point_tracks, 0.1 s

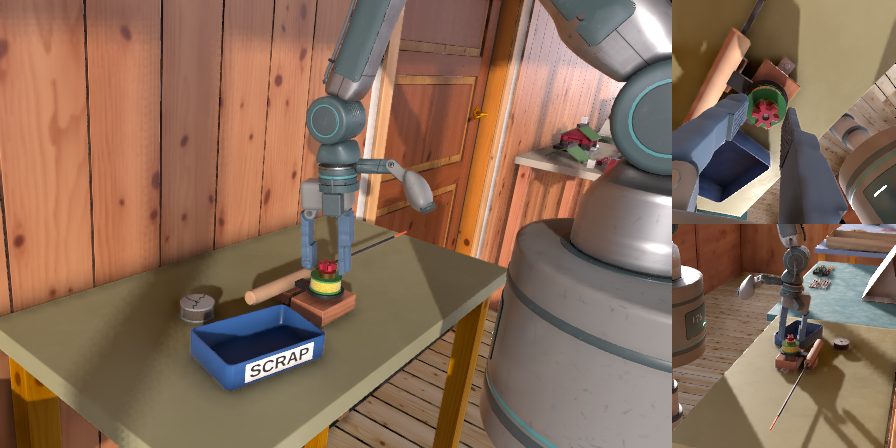R 7 71 954, 3 96 28, 96 5 -26, 45. Camera 466, 11 -94 -32
0: (337.5, 196.2, 0.921)
1: (321.2, 263.1, 0.963)
2: (357.7, 265.7, 0.946)

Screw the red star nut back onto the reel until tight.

0: (337.4, 196.4, 0.922)
1: (321.5, 264.7, 0.959)
2: (358.2, 260.5, 0.969)
